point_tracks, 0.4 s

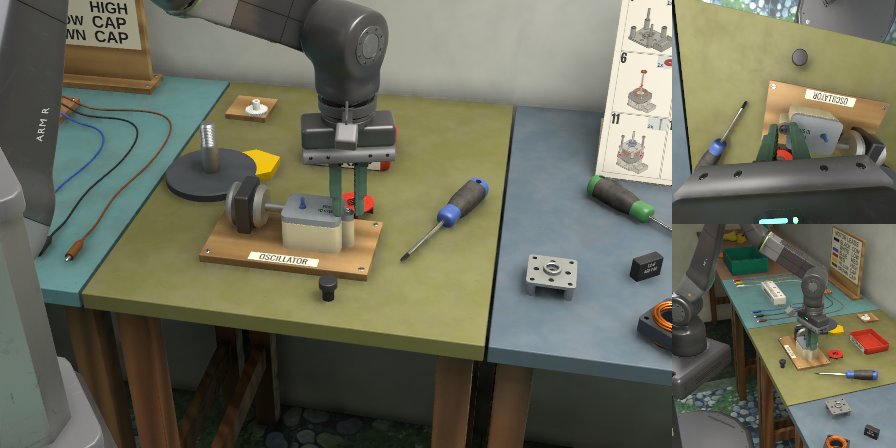R 15 -25 1159, 1 83 56, -100 5 -5, 16. Base. Camera 700, -1 -83 -56
0: (346.7, 118.7, 1.092)
1: (361.4, 202.9, 1.160)
2: (332.7, 204.2, 1.158)
base: (0.000, 0.000, 0.000)

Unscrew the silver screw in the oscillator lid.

0: (346.3, 118.9, 1.092)
1: (356.5, 209.5, 1.147)
2: (337.1, 198.0, 1.170)
